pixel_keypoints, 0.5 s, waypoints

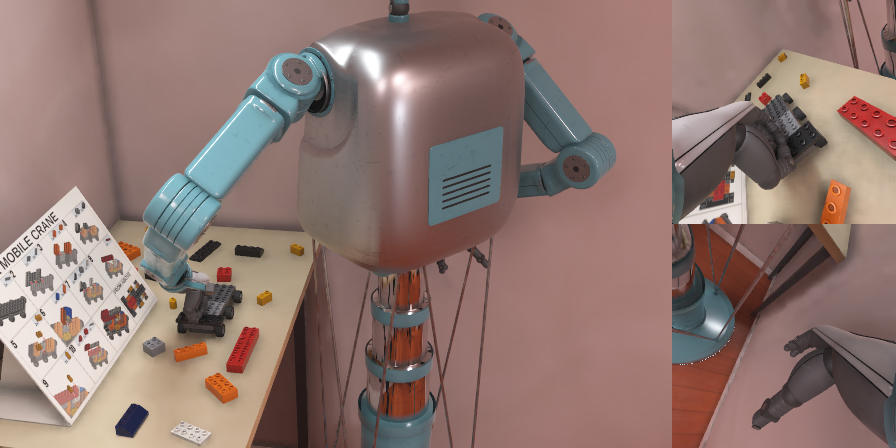R 302 98 2009, 42 83 37, -78 11 62, 96, tips 15 -12 123, 21 106 124, 4 106 125. L -278 193 1730, 1 88 47, -18 46 -87, 0, tips 18 -40 102, 19 -55 104, 6 -44 75. Base. Camera 982, -1 -89 -45

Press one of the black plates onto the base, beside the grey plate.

R606498500646557500604564500t500500500i500500500 L357555496361636495364628495t501494499i501507499m500500495
